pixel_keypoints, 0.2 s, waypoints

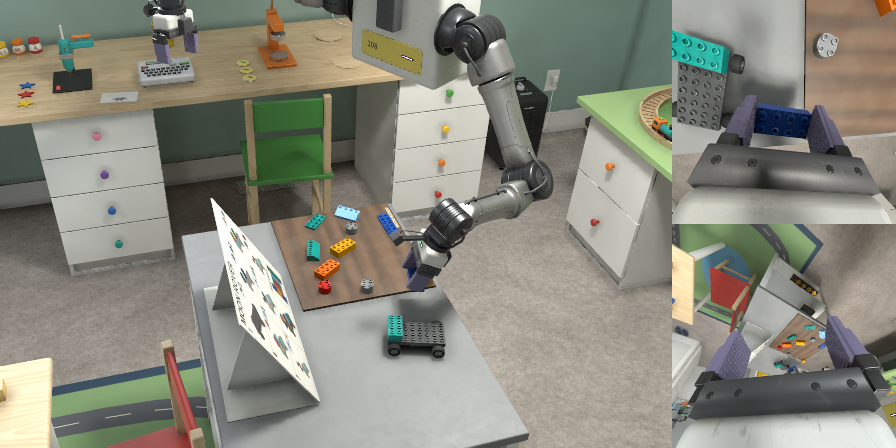R -406 -439 1885, 2 87 50, 52 -43 74, 94. L 181 119 1713, -42 74 52, -7 -60 80, 62. Base. Camera 1206, 1 -81 -59

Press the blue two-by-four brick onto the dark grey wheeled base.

R336173500 L605540471578580472581612475 B500500500
